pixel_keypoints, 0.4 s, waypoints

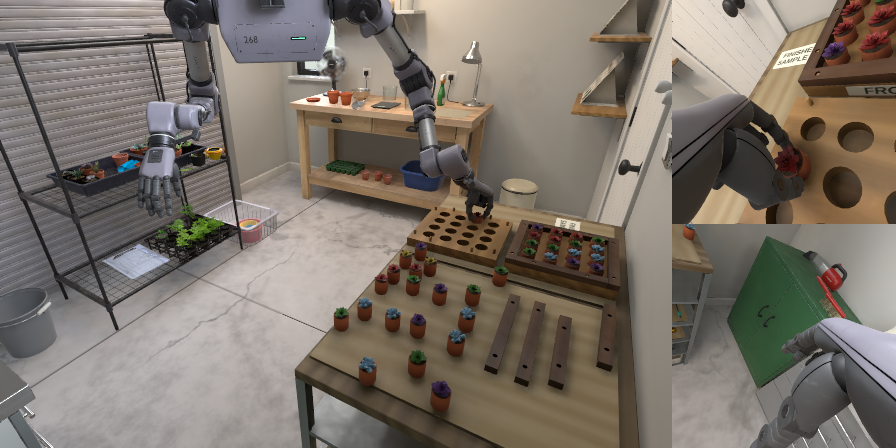R -425 -58 1008, 2 88 47, 6 46 -88, 96, tips 15 -12 123, 26 105 124, 5 106 125, -16 106 122, -40 102 103. L 453 -27 1251, 2 88 47, -95 16 -26, 17, tips 16 -25 124, 22 -67 125, 5 -45 63, -12 -43 55, -28 -40 51. Base. Camera 622, -2 -89 -46

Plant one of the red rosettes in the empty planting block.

L645434500633488499645484501t500502500i500498500m500500500r500500500l500500500 B500500500
